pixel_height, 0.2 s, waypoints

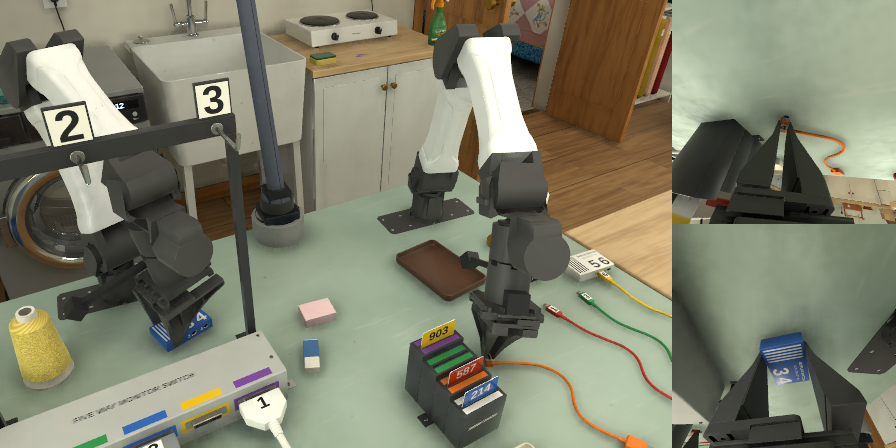R -248 588 602, 14 98 12, -70 1 71, 49. L 227 592 570, -6 91 -41, 100 6 -1, 10. Camera 607, 0 55 84, 100 -1 0

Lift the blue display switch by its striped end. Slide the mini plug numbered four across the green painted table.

R165313047494505491490 L488345018500500500490
